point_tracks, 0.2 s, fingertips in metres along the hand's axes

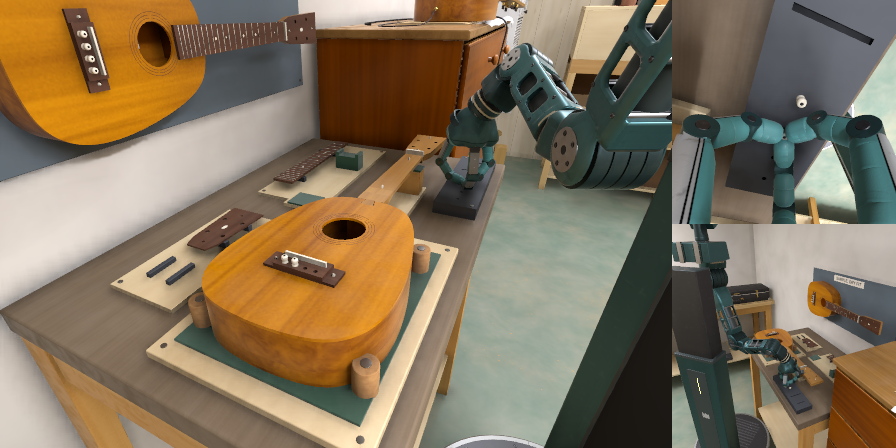R 267 -80 793, 2 87 50, 80 28 -53, 4, tips 0 -10 136, 9 5 137, -8 5 137. Base. Camera 343, -2 -87 -50
0: (472.1, 127.6, 0.733)
1: (457.6, 183.4, 0.799)
2: (468.7, 186.0, 0.787)
3 thumb: (0.000, -0.010, 0.136)
4 index: (0.009, 0.005, 0.137)
5 middle: (-0.008, 0.005, 0.137)
base: (0.000, 0.000, 0.000)

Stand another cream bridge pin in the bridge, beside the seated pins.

0: (472.4, 125.8, 0.731)
1: (458.6, 182.0, 0.797)
2: (468.1, 184.3, 0.786)
3 thumb: (0.000, -0.009, 0.135)
4 index: (0.005, 0.003, 0.134)
5 middle: (-0.003, 0.002, 0.134)
